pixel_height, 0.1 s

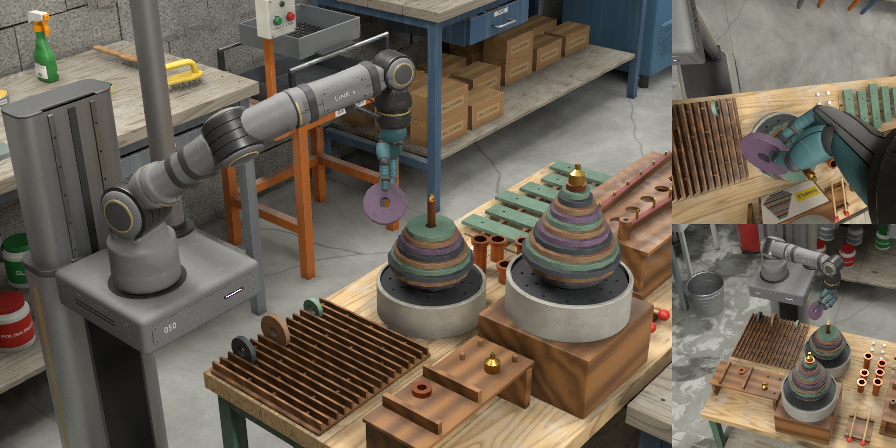R 59 827 1690, -9 76 -65, 10 65 75, 6, tips 13 28 104, 18 46 106, 3 47 105. Base. Camera 1089, -2 47 88, 100 4 0

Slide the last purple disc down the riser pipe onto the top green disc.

R395178277473478501494t502518493i498487495m500493497 B500500500
